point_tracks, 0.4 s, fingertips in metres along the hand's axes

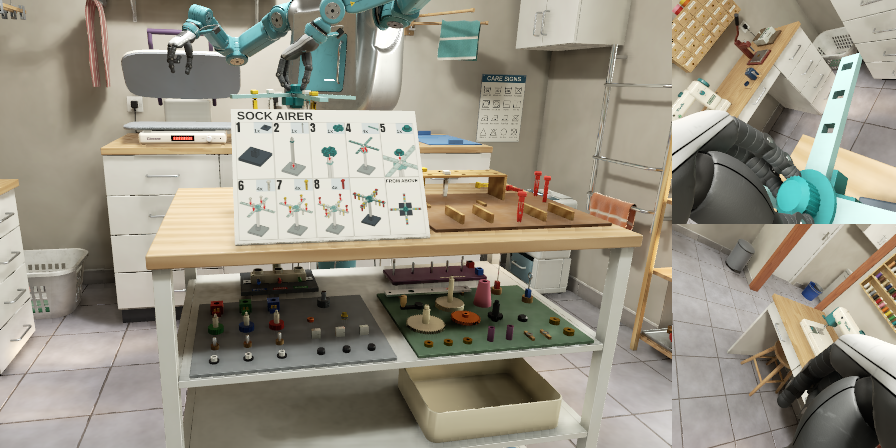R -546 -540 1783, -5 97 23, -59 15 -79, 27, tips 15 18 124, 15 76 125, 6 44 75. L -112 -386 1423, -2 96 27, 97 8 -22, 24, tips 15 -28 124, 24 -68 126, 6 -66 125. Base. Camera 1208, 2 -96 -27
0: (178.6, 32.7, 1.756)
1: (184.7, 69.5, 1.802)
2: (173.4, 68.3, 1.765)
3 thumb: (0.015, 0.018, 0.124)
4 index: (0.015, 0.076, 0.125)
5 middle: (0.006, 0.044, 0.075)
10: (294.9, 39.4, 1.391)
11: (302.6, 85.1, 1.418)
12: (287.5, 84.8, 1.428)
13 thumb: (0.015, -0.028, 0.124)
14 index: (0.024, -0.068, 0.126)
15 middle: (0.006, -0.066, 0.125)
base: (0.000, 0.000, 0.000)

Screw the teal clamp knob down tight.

0: (178.5, 32.7, 1.756)
1: (184.5, 69.5, 1.802)
2: (173.4, 68.3, 1.765)
3 thumb: (0.015, 0.017, 0.124)
10: (294.9, 39.5, 1.392)
11: (297.7, 85.0, 1.413)
12: (292.3, 84.9, 1.436)
13 thumb: (0.016, -0.042, 0.121)
14 index: (0.023, -0.060, 0.124)
15 middle: (0.006, -0.061, 0.123)
